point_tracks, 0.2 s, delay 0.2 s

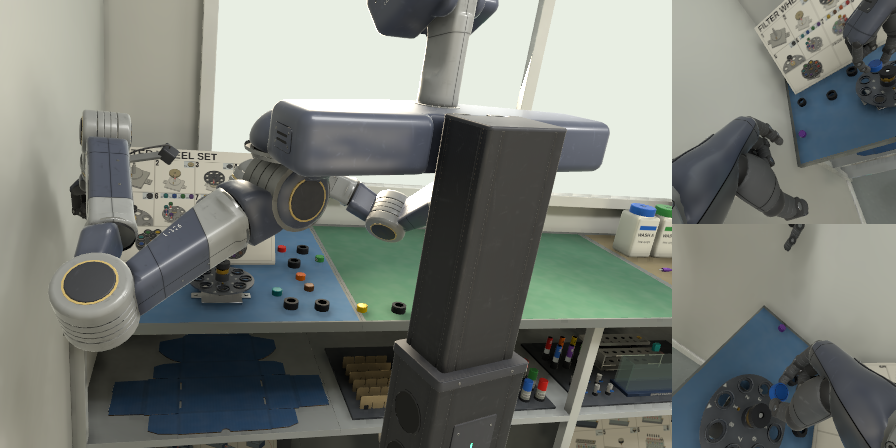R -274 43 1285, -11 94 32, -95 -1 -30, 10, tips 15 29 124, 15 63 125, 6 44 65, -10 41 58, -21 40 52. L -410 19 1041, -11 94 32, 47 33 -82, 54, tips 15 1 124, 15 -94 125, 6 -43 75, -10 -40 66, -21 -39 59. Base. Camera 613, 11 -94 -32
0: (213.6, 190.4, 1.246)
1: (218.0, 242.4, 1.289)
2: (204.2, 242.4, 1.280)
3: (0.015, 0.029, 0.124)
4: (0.015, 0.063, 0.125)
5: (0.006, 0.044, 0.065)
6: (-0.010, 0.041, 0.058)
7: (-0.021, 0.040, 0.052)
10: (105.1, 168.8, 1.003)
11: (109.1, 241.3, 1.011)
12: (103.0, 226.8, 1.072)
13: (0.015, 0.001, 0.124)
14: (0.015, -0.094, 0.125)
15: (0.006, -0.043, 0.075)
16: (-0.010, -0.040, 0.066)
17: (-0.021, -0.039, 0.059)
base: (0.000, 0.000, 0.000)

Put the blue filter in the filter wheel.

0: (207.6, 215.7, 1.230)
1: (209.6, 267.2, 1.273)
2: (200.8, 268.3, 1.262)
3: (0.016, 0.040, 0.121)
4: (0.017, 0.053, 0.122)
5: (0.006, 0.045, 0.062)
6: (-0.010, 0.041, 0.056)
7: (-0.021, 0.041, 0.051)
10: (105.3, 168.7, 1.003)
11: (109.2, 241.2, 1.011)
12: (103.1, 226.8, 1.072)
15: (0.006, -0.044, 0.074)
